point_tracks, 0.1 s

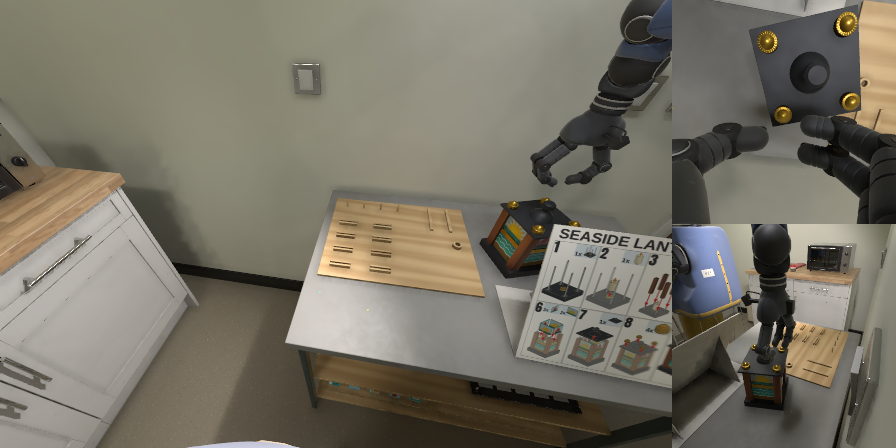R 569 -107 671, 1 74 68, -99 -8 9, 28, tips 0 -26 158, 15 25 160, -15 25 160. Base. Camera 611, -1 -74 -68
0: (587.4, 136.0, 0.590)
1: (567.3, 181.7, 0.669)
2: (547.0, 180.5, 0.673)
3: (0.000, -0.026, 0.158)
4: (0.015, 0.025, 0.160)
5: (-0.015, 0.025, 0.160)
base: (0.000, 0.000, 0.000)

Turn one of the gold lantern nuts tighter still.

0: (584.0, 141.4, 0.599)
1: (564.6, 185.9, 0.677)
2: (544.5, 184.7, 0.682)
4: (0.015, 0.024, 0.160)
